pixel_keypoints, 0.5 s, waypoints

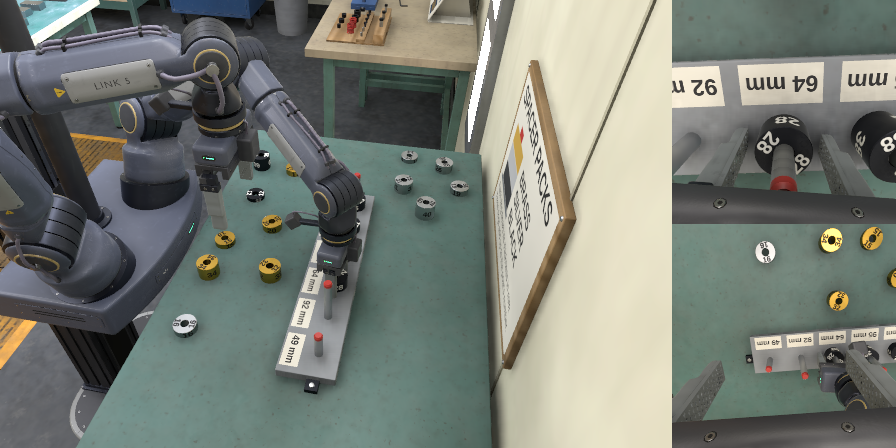R -156 -44 770, -1 74 67, 19 -66 73, 110. L 3 112 1036, 0 74 67, 31 -64 70, 64. Base. Camera 1666, 1 -74 -67

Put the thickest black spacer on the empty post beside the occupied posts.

R334462445 L493430442499485446487523447
